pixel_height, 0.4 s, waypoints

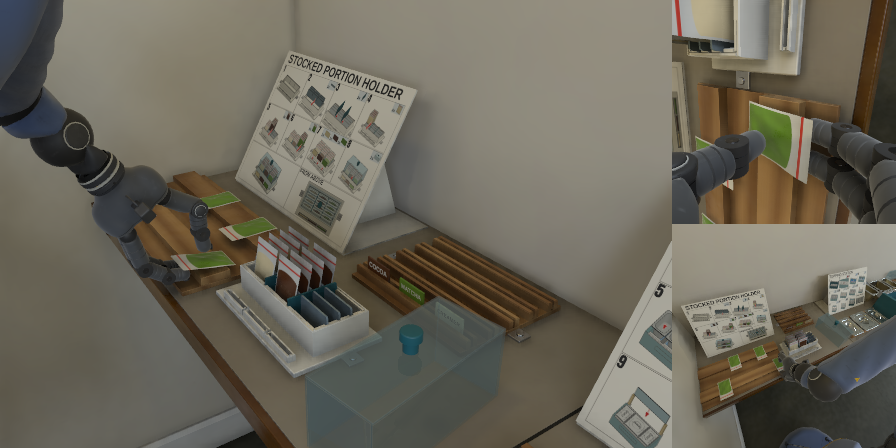R -236 476 881, 47 83 31, -70 56 -45, 31, tips 0 -28 177, 15 26 178, -15 26 178. Base. Camera 518, 0 44 90, 100 1 0

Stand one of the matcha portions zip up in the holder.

R183257038500500500485t500508500i500492500m500491500 B500500500
